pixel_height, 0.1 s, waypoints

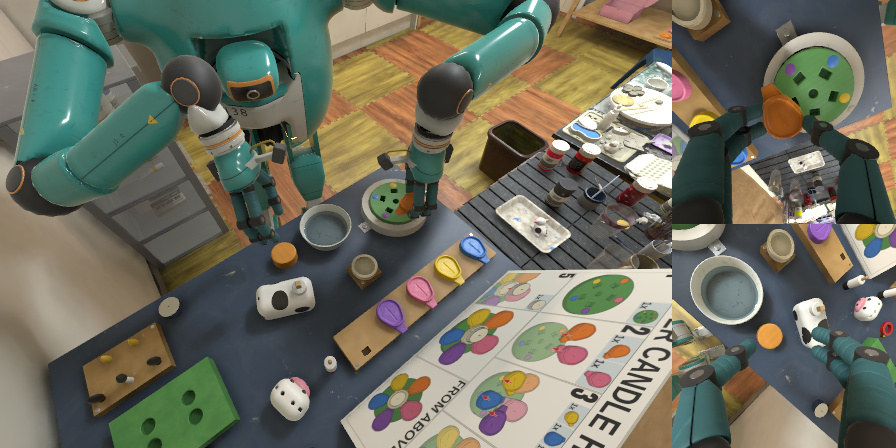R -128 434 301, 29 91 -29, -6 -29 -96, 61, tips 0 -40 146, 12 38 147, -12 38 147. L 139 483 382, 0 100 0, -10 0 99, 38, tips 0 28 145, 12 -29 147, -12 -26 146. Base. Camera 568, -3 83 56, 100 4 0

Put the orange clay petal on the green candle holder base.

R271221133502500500501t500500500i500501500m500501500 L420181073500533500486t500472489i500526492m500522493 B500500500
